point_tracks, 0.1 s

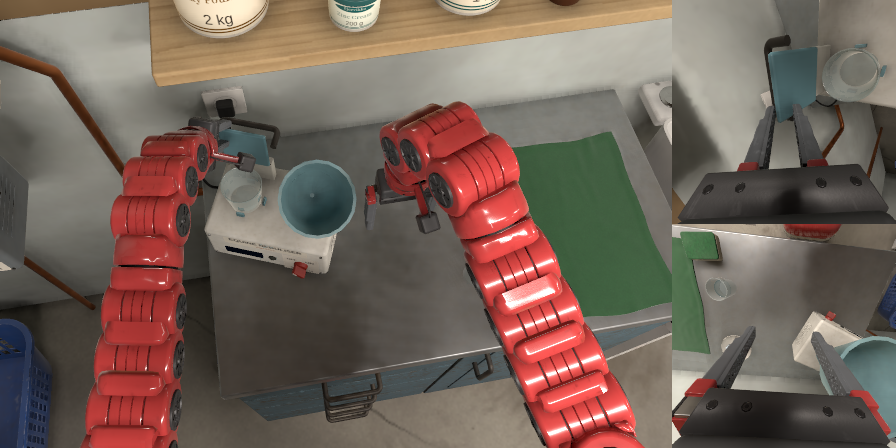R 99 -10 895, -1 41 91, -99 15 -8, 80. L -200 -161 988, 10 -30 95, -16 94 31, 24. Camera 1980, 0 -41 -91
0: (405.1, 181.3, 0.786)
1: (426.2, 212.3, 0.899)
2: (365.8, 221.8, 0.891)
10: (201.0, 143.9, 0.874)
11: (221.7, 145.1, 0.995)
12: (224.2, 120.6, 0.981)

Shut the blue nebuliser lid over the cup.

0: (405.1, 181.4, 0.786)
1: (426.1, 212.3, 0.899)
2: (365.8, 221.8, 0.891)
10: (195.0, 173.5, 0.872)
11: (217.7, 166.3, 0.991)
12: (219.7, 142.6, 0.975)
